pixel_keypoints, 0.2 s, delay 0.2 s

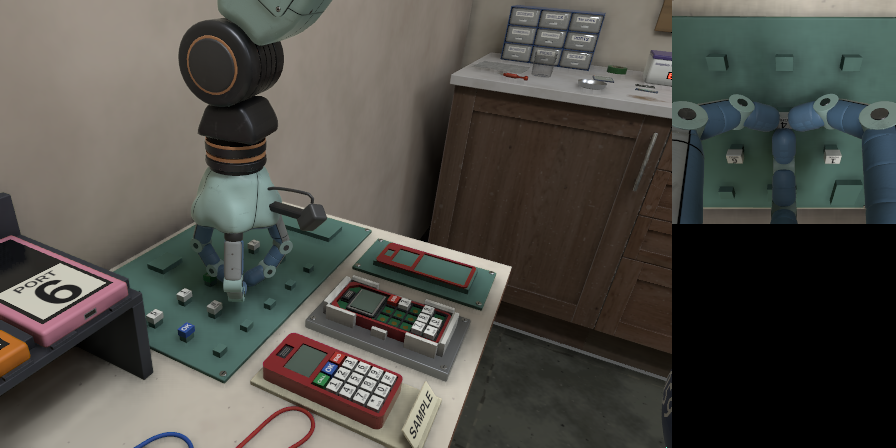R -110 72 567, -7 88 46, -83 21 -51, 9, tips 0 -13 133, 11 6 133, -11 6 133. Base. Camera 345, 6 -88 -46

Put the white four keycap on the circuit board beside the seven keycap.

R409435483419577481403584489t500504497i494497496m506497496 B500500500
